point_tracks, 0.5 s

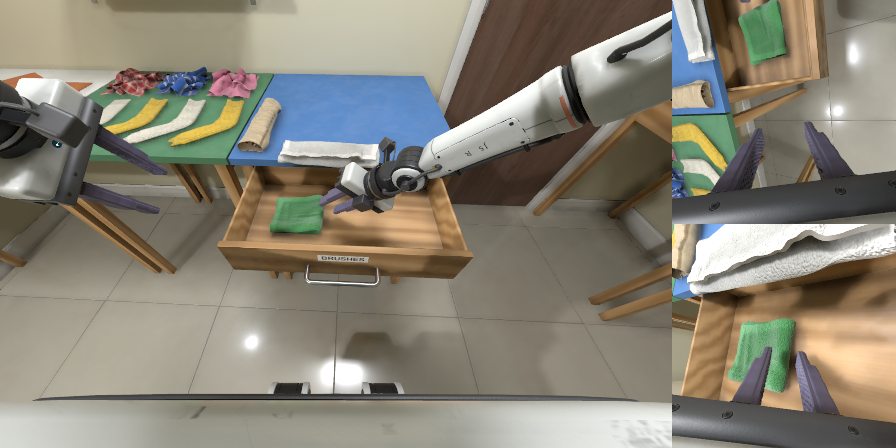R -14 -50 605, -56 17 81, 79 41 46, 36. L -315 -60 392, 2 20 98, -5 98 -20, 59. Base. Head 0 52. Camera 1180, 0 -62 -78
0: (359.2, 191.3, 0.508)
1: (321.2, 199.3, 0.593)
2: (338.2, 208.8, 0.618)
10: (69.8, 152.5, 0.274)
11: (145.8, 210.3, 0.384)
12: (155.5, 166.5, 0.400)
base: (0.000, 0.000, 0.000)
head: (0.001, 0.901)

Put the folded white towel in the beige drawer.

0: (361.7, 183.7, 0.488)
1: (323.1, 193.1, 0.577)
2: (343.4, 205.2, 0.602)
10: (91.2, 151.4, 0.282)
11: (160.5, 206.9, 0.393)
12: (168.5, 163.7, 0.407)
head: (0.004, 0.901)
